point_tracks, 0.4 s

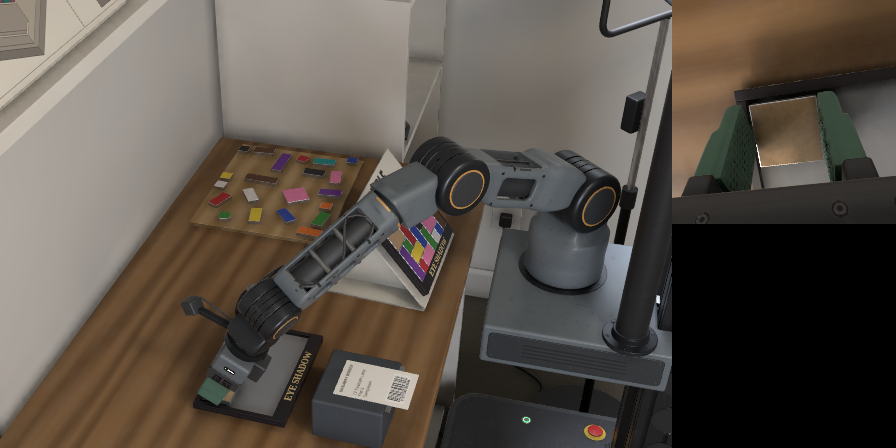R -185 246 1533, -47 64 60, 27 -54 79, 46. Base. Camera 1111, 1 -82 -57
0: (249.2, 335.8, 1.461)
1: (209.2, 394.4, 1.506)
2: (224.6, 366.0, 1.559)
base: (0.000, 0.000, 0.000)

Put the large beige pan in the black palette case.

0: (246.5, 338.1, 1.460)
1: (205.3, 398.6, 1.502)
2: (223.5, 365.9, 1.562)
